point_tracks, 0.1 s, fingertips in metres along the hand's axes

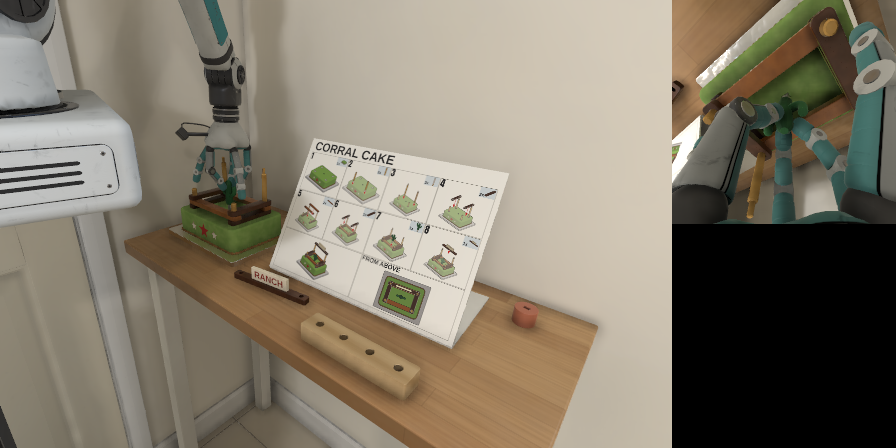R -261 -97 972, -6 93 35, 64 -23 73, 14, tips 0 -14 146, 89 -29 145, 9 13 146, -9 12 146, -89 -29 146. Base. Camera 1257, 3 -92 -39
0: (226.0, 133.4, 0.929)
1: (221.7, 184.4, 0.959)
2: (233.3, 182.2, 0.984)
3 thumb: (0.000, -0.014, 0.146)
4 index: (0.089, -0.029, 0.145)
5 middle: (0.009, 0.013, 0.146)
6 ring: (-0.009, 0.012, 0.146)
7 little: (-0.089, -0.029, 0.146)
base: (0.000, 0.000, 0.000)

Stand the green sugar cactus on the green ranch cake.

0: (226.0, 134.5, 0.930)
1: (224.1, 185.1, 0.965)
2: (231.1, 183.7, 0.980)
3 thumb: (0.000, -0.009, 0.144)
5 middle: (0.006, 0.008, 0.143)
6 ring: (-0.007, 0.009, 0.144)
